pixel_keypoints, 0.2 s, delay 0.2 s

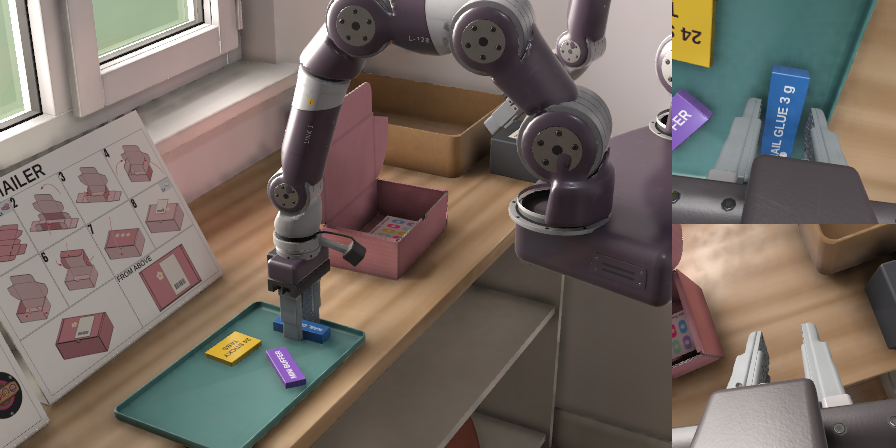R 290 -181 1981, -49 48 73, 66 -35 67, 30. L -51 148 1665, 2 90 43, 51 -39 77, 37. Base. Camera 877, -2 -90 -44

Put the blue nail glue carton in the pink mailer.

R703288500 L462540500472638496458656504 B500500500
